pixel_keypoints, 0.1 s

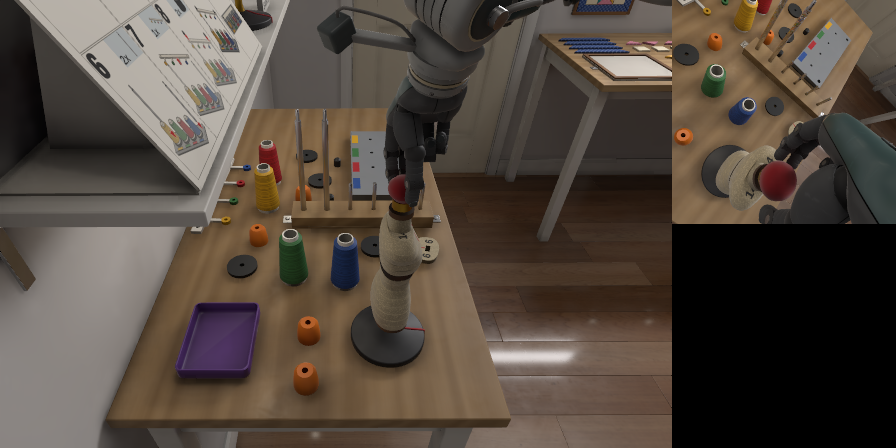R 85 -45 517, 3 93 37, -7 -36 93, 44, tips 15 17 124, 24 77 126, 6 76 125, -10 40 66, -22 39 60. Base. Camera 591, -1 -77 -63

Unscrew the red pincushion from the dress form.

R589288493561452508574434492t500500500i500500500m500500500r500500500l500500500 B500500500
